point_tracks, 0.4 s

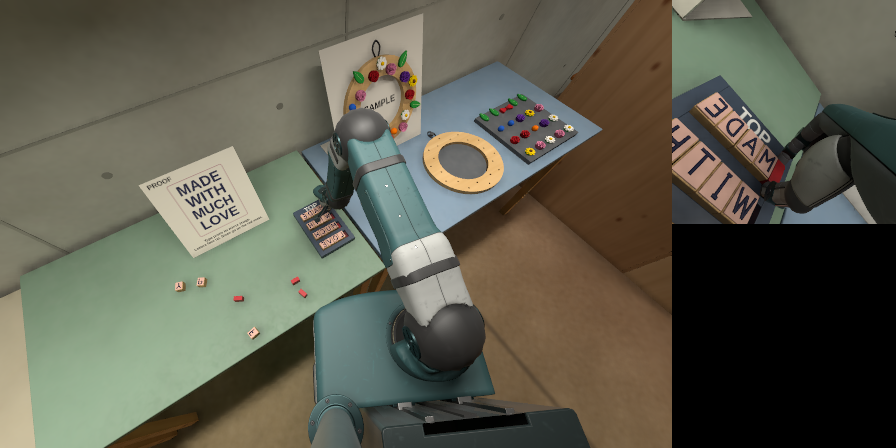R -41 -73 1078, 13 40 90, -54 -74 41, 13, tips 15 27 124, 15 66 126, 6 44 71. Base. Camera 945, 0 -49 -87
0: (318.5, 187.8, 0.970)
1: (326.6, 207.1, 1.071)
2: (322.1, 201.0, 1.085)
3: (0.015, 0.027, 0.124)
4: (0.015, 0.066, 0.126)
5: (0.006, 0.044, 0.071)
base: (0.000, 0.000, 0.000)

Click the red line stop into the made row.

0: (318.4, 187.3, 0.967)
1: (325.7, 205.5, 1.071)
2: (323.0, 201.8, 1.080)
3: (0.016, 0.035, 0.123)
4: (0.016, 0.058, 0.124)
5: (0.006, 0.044, 0.067)
